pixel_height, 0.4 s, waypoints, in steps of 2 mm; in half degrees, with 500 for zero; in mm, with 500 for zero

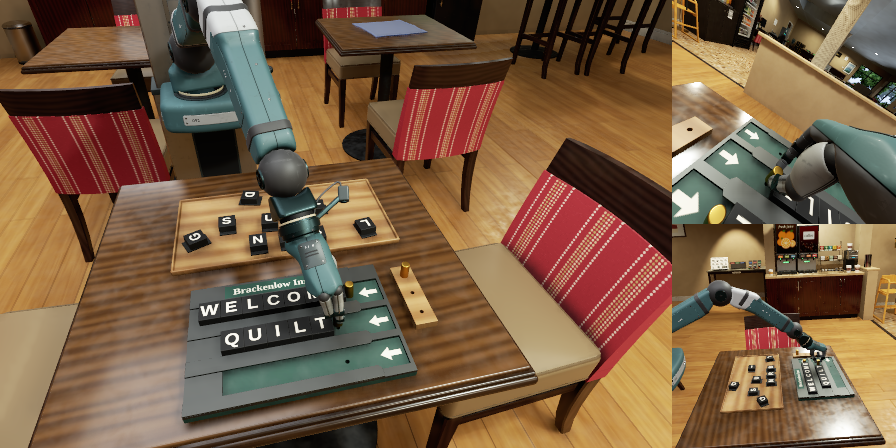R 6 518 425, 22 98 -1, 22 -6 -97, 3, tips 15 34 124, 16 59 125, 7 45 62. Camera 1328, 1 62 78, 100 -1 0

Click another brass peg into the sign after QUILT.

R335312403500500500497t501513496i502488496m500500500
